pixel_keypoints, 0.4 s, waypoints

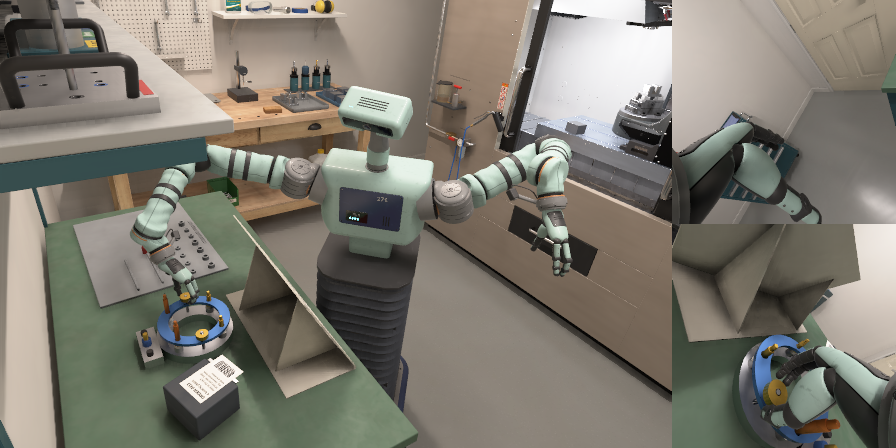R -403 194 1227, -5 87 50, 82 32 -47, 36, tips 13 15 105, 20 64 105, 6 63 105. L 486 82 1060, -5 86 50, -19 -50 84, 81, tips 13 10 103, 18 -89 104, 3 -90 105. Base. Camera 882, 5 -86 -50

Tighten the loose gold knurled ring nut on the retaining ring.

R345551501338606490362606513t500500500i500500500m500500500 L722484500 B500500500
